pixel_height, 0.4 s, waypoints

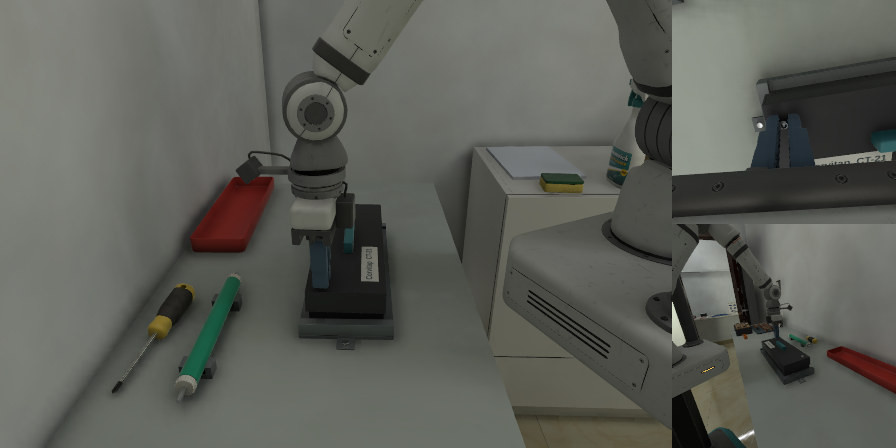R -27 338 559, 0 100 0, 13 0 99, 8. Base. Camera 422, -1 43 90, 100 2 0

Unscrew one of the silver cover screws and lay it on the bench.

R320269091500500500492
